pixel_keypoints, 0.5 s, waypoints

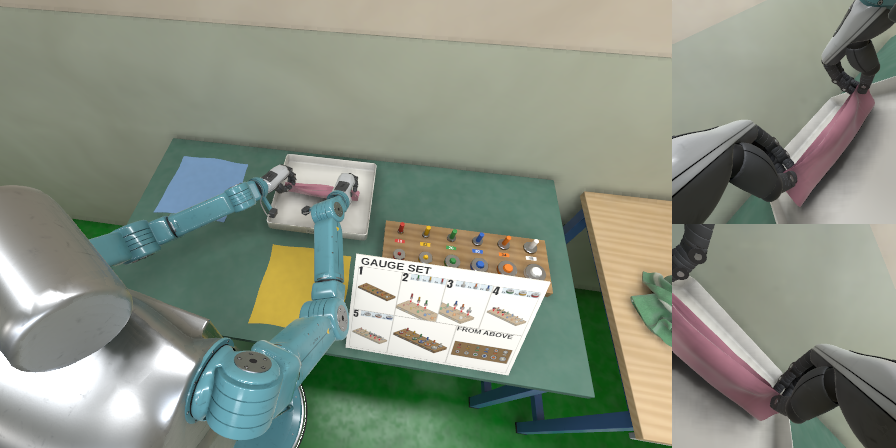R 46 -101 1138, 28 16 95, 25 -96 9, 1, tips 16 40 123, 21 56 125, 4 56 125. L -148 -127 1158, 27 18 95, -43 90 -4, 2, tips 16 -40 122, 21 -56 124, 4 -58 124. Base. Camera 1834, -2 -52 -86

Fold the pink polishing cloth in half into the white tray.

R502448505512465505513459504t501506498i500495498m500498499 L436435504452454504454449503t500498499i500502499m500500500 B500500500
